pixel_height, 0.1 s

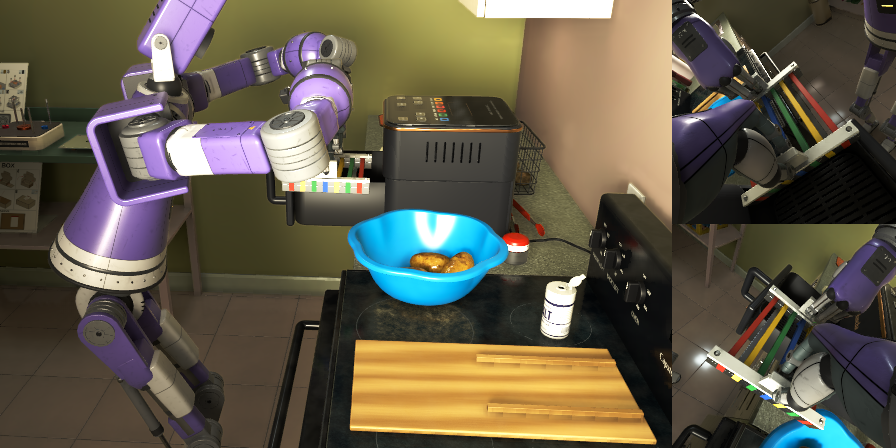R -24 461 1319, 3 98 -19, 7 19 98, 2, tips 14 37 125, 23 54 126, 6 54 124, -10 43 56. L -11 461 1486, 5 98 17, 9 -18 98, 2, tips 14 -37 124, 23 -54 125, 6 -54 125, -10 -43 55. Base. Camera 693, 0 41 91, 100 0 0

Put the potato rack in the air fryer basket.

R329160232499499500498t499518493i497487495m500493496r500499500 L335138233501499500498t500482493i498510496m500509495r500500500 B500500500
